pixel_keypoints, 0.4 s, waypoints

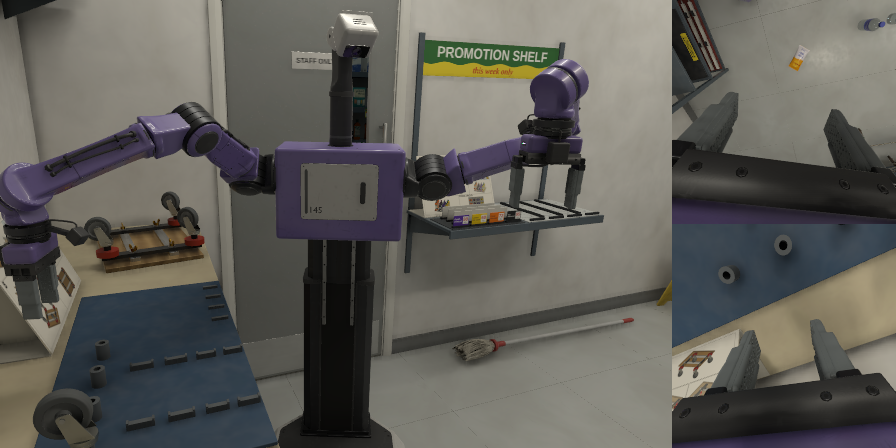R -531 144 842, -2 96 27, 13 27 -95, 56. L 393 -44 888, -2 96 27, 100 2 -2, 94. Base. Camera 550, 2 -96 -27

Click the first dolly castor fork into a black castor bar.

R197522501217603501197631501 L713369501734465501674463501 B564505598
